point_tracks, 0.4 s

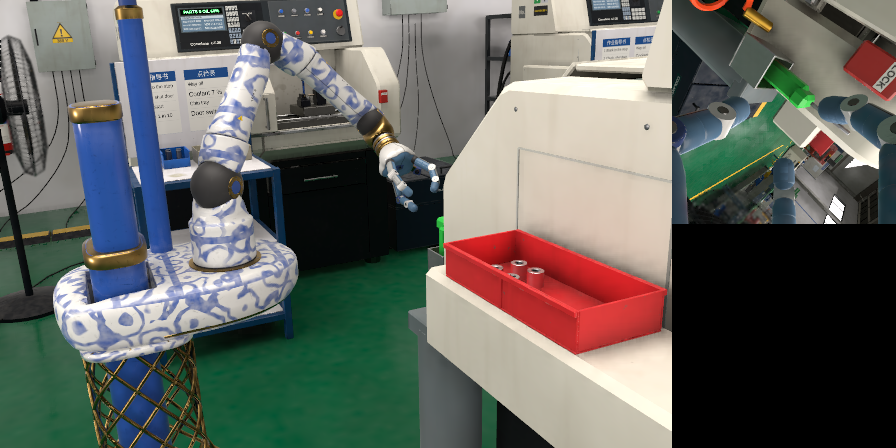R 183 -65 1455, 39 73 -56, 22 -66 -72, 58, tips 0 -37 146, 32 18 147, -33 19 147. Camera 1371, -6 -96 -28
0: (393.4, 157.6, 1.523)
1: (411.6, 205.9, 1.483)
2: (422.3, 181.6, 1.427)
3: (0.000, -0.037, 0.146)
4: (0.032, 0.018, 0.147)
5: (-0.033, 0.019, 0.147)

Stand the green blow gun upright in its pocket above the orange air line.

done
